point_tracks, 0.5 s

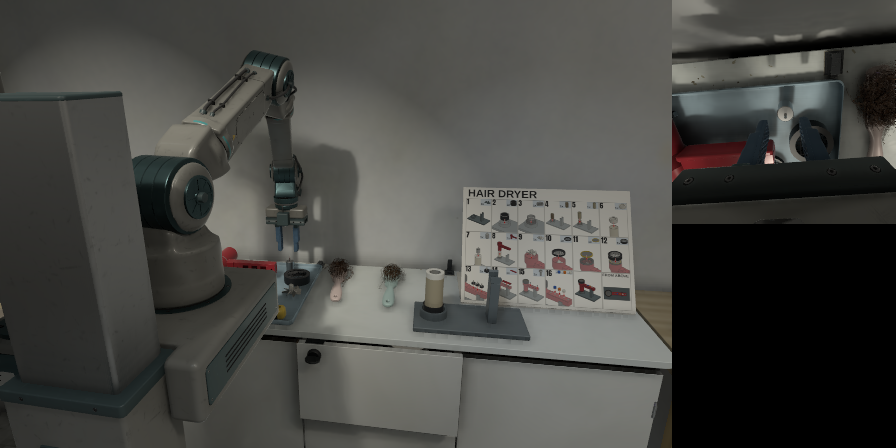R -138 65 1362, 2 95 31, 98 4 -18, 36. Base. Camera 557, -2 -95 -31
0: (285.4, 205.7, 1.325)
1: (278.2, 245.1, 1.367)
2: (296.8, 246.1, 1.357)
base: (0.000, 0.000, 0.000)

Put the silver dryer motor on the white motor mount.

0: (287.3, 219.0, 1.337)
1: (279.7, 257.5, 1.380)
2: (298.2, 258.7, 1.370)
